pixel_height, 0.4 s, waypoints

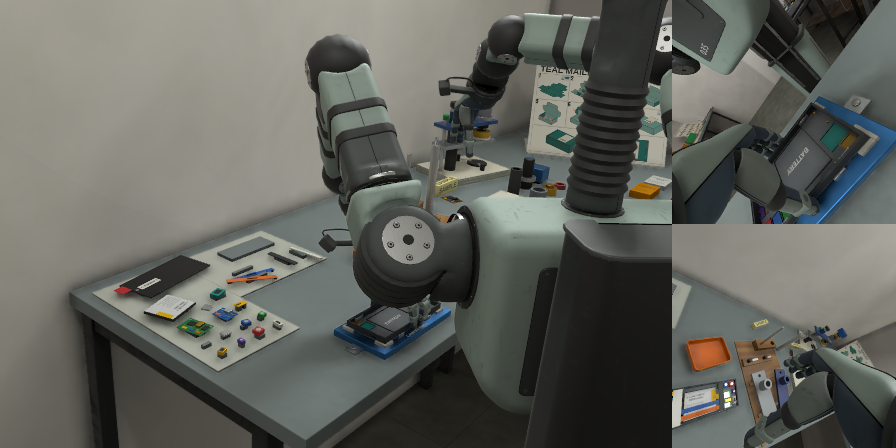R 252 345 1248, 0 100 0, -9 0 100, 81, tips 13 -10 103, 18 89 104, 3 90 105, -11 90 102. L 131 590 1048, 3 100 2, -75 1 66, 74, tips 13 3 104, 18 -84 105, 3 -84 105, -11 -84 103. Base. Camera 618, 2 38 92, 100 -5 0

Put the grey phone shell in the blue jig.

L393311026500500500486t500466498i499519501m500511501r500505501 B500500500
